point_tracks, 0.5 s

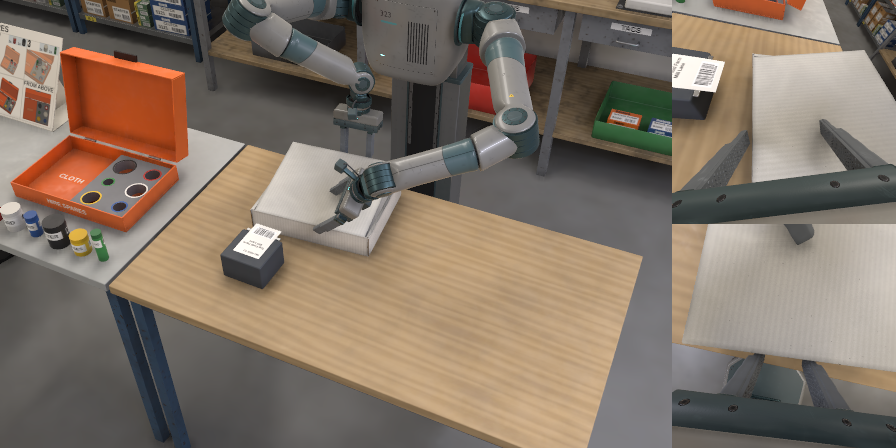R 58 -175 2166, -2 82 57, -93 -23 30, 60. L -23 -37 2005, -49 26 83, 34 -82 46, 115. Base. Camera 2183, -3 -75 -66
0: (356.9, 124.0, 2.098)
1: (368.5, 164.6, 2.155)
2: (342.3, 158.8, 2.178)
10: (349.5, 195.8, 1.905)
11: (335.0, 188.6, 2.036)
12: (317.3, 229.9, 1.974)
base: (0.000, 0.000, 0.000)

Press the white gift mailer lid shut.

0: (356.7, 123.8, 2.097)
1: (368.2, 164.6, 2.152)
2: (342.0, 158.9, 2.176)
10: (349.4, 195.7, 1.909)
11: (335.0, 189.3, 2.040)
12: (317.1, 230.2, 1.976)
